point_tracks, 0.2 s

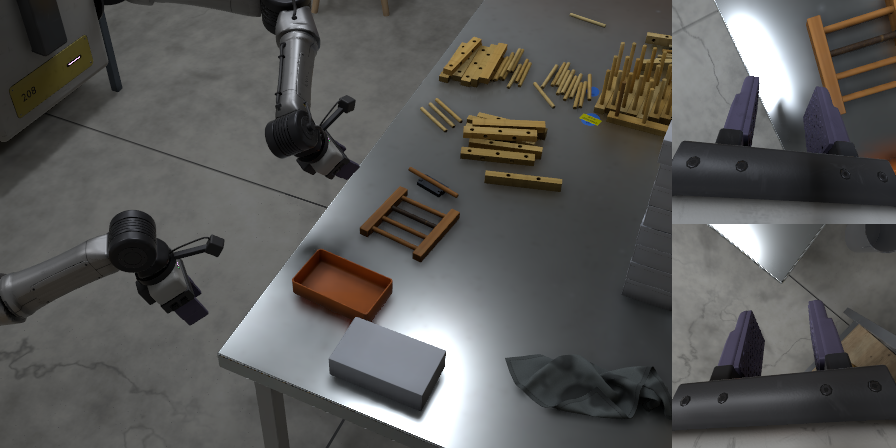R -240 133 1503, 42 62 67, 34 58 -74, 42. L 13 -122 1764, 54 22 81, 50 70 -52, 42. Base. Camera 1276, -3 -72 -70
0: (150.8, 260.6, 1.423)
1: (186.7, 291.2, 1.526)
2: (194.8, 315.3, 1.480)
10: (307.1, 142.2, 1.666)
11: (349.6, 171.0, 1.747)
12: (333.7, 150.0, 1.780)
base: (0.000, 0.000, 0.000)

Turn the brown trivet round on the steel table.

0: (164.0, 254.8, 1.432)
1: (204.2, 284.3, 1.533)
2: (210.3, 308.5, 1.485)
10: (324.0, 149.6, 1.671)
11: (366.8, 167.9, 1.759)
12: (344.2, 152.0, 1.789)
